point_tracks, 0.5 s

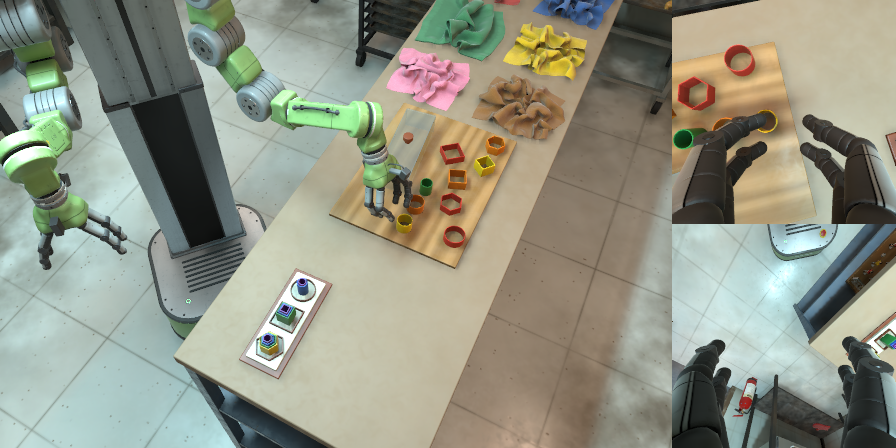R -509 52 1156, 6 66 75, 98 -20 10, 126, tips 18 -74 147, 18 74 147, -18 74 147, -18 -74 147. L 140 -40 1406, 31 75 58, -69 60 -41, 40, tips 18 28 147, 18 -28 147, -18 -28 147, -18 28 147. Base. Camera 1237, -2 -58 -82
0: (58.3, 208.5, 1.066)
1: (46.4, 256.1, 1.149)
2: (120.0, 241.4, 1.163)
3: (0.018, -0.074, 0.147)
4: (0.018, 0.074, 0.147)
5: (-0.018, 0.074, 0.147)
6: (-0.018, -0.074, 0.147)
10: (379.0, 167.3, 1.336)
11: (384.1, 214.1, 1.393)
12: (399.7, 199.8, 1.418)
13: (0.018, 0.028, 0.147)
14: (0.018, -0.028, 0.147)
15: (-0.018, -0.028, 0.147)
16: (-0.018, 0.028, 0.147)
base: (0.000, 0.000, 0.000)

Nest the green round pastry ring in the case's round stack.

0: (58.4, 208.6, 1.066)
1: (46.4, 256.1, 1.149)
2: (120.0, 241.5, 1.163)
10: (405.1, 146.2, 1.379)
11: (417.7, 189.2, 1.440)
12: (424.2, 172.0, 1.472)
13: (0.018, 0.027, 0.146)
